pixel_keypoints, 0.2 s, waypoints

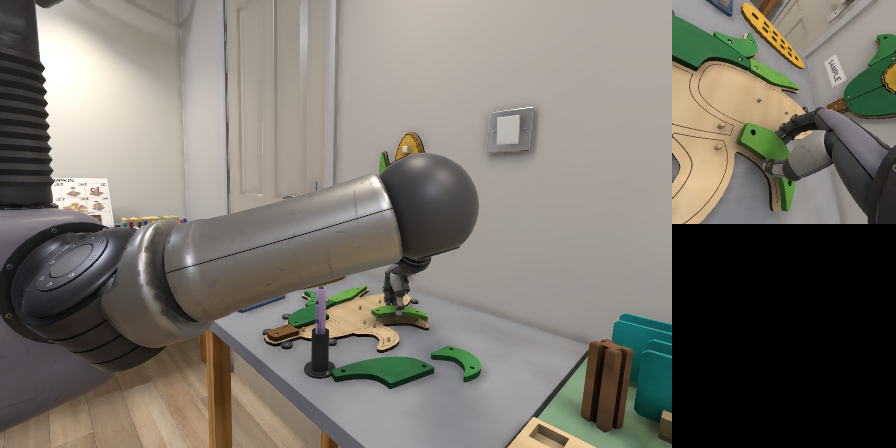R 120 169 693, -2 99 13, -14 -13 98, 31, tips 12 14 105, 20 58 105, 6 57 105, -8 36 47. Base. Camera 286, 2 -99 -13

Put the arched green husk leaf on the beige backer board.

R560536499560627510555617490t501517497i499492498m499492498r500500500 B500500500
